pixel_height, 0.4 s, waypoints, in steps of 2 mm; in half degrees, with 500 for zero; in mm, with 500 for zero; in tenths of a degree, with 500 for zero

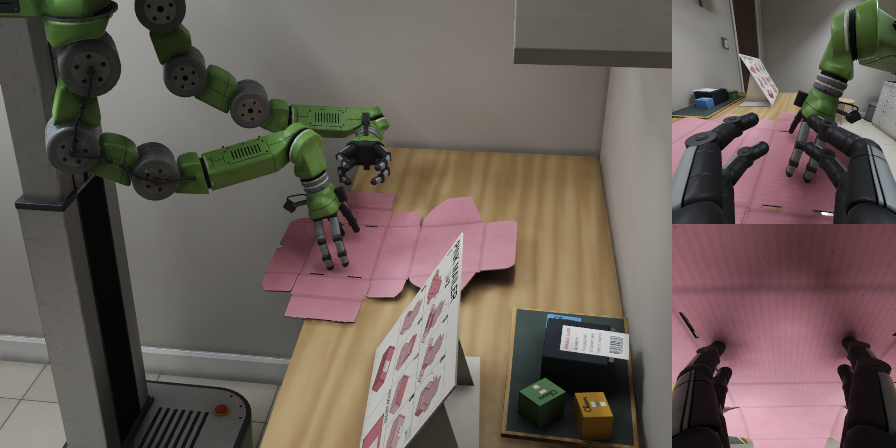R -16 1050 1814, 33 94 -5, 18 -1 98, 126, tips 17 -74 147, 18 74 147, -18 73 147, -18 -73 147. L 33 934 1934, -10 6 -99, -99 3 11, 53, tips 18 33 147, 18 -36 147, -18 -26 146, -18 33 147. Base. Camera 1931, -1 48 88, 100 3 0

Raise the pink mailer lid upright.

R340248436496499472491t501505502i500496502m500500500r500499499 L349183487503507477497t500501499i500504499m500493501r500500500 B500500500
